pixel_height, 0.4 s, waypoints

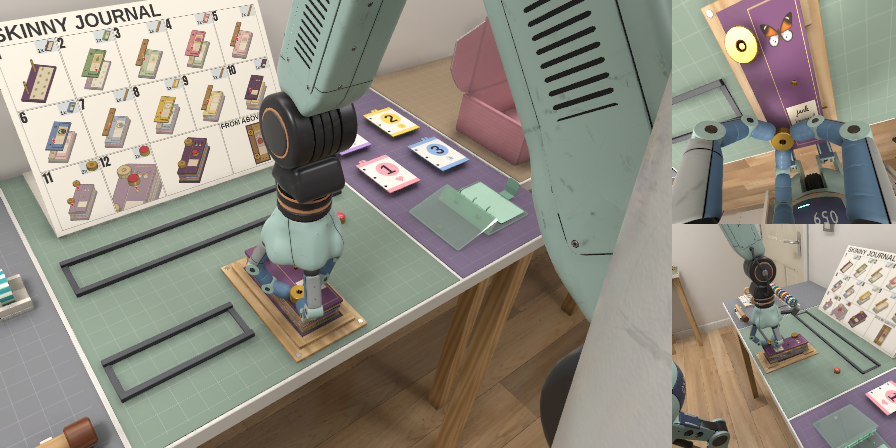R -6 535 492, 0 100 0, 98 0 -21, 19, tips 0 -19 132, 15 8 132, -15 8 132. Base. Camera 582, 5 64 77, 100 -7 0

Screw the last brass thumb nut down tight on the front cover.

R299299047500562500500t500499500i501500500m499500500 B500500500
